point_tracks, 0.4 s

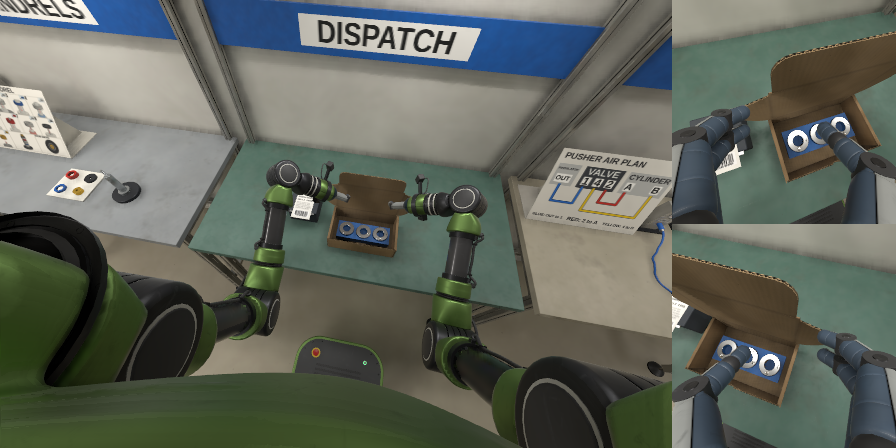R 229 -74 826, -13 -15 98, 98 -18 10, 73, tips 0 -46 146, 12 44 146, -12 45 147. L -1 -112 847, 36 -8 93, 84 47 -28, 74, tips 0 46 145, 12 -45 147, -12 -45 147. Base. Camera 1779, 0 -50 -86
0: (420.6, 203.4, 0.708)
1: (390.4, 203.1, 0.821)
2: (417.1, 198.2, 0.830)
3: (0.000, -0.046, 0.146)
4: (0.012, 0.044, 0.146)
5: (-0.012, 0.045, 0.147)
10: (320.2, 188.3, 0.735)
11: (346.3, 196.2, 0.834)
12: (323.3, 184.3, 0.860)
13: (0.000, 0.046, 0.145)
14: (0.012, -0.045, 0.147)
15: (-0.012, -0.045, 0.147)
base: (0.000, 0.000, 0.000)

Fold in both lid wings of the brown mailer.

0: (420.4, 202.2, 0.715)
1: (390.0, 201.8, 0.827)
2: (416.5, 196.9, 0.837)
4: (0.012, 0.045, 0.146)
10: (320.5, 186.7, 0.743)
11: (346.6, 195.1, 0.841)
12: (324.1, 182.9, 0.868)
14: (0.012, -0.044, 0.147)
